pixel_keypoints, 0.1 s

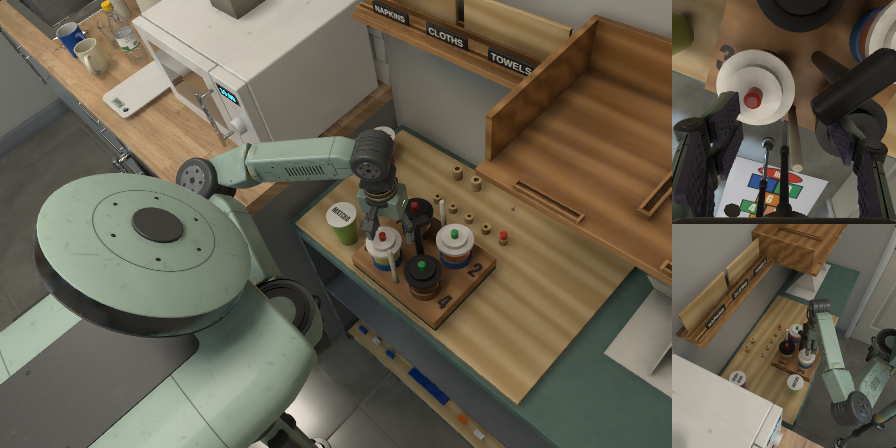R 117 18 1144, 21 56 80, 90 21 -39, 70. Base. Camera 1128, -21 -57 -79

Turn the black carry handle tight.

R536448515527493513564506515 B500500500
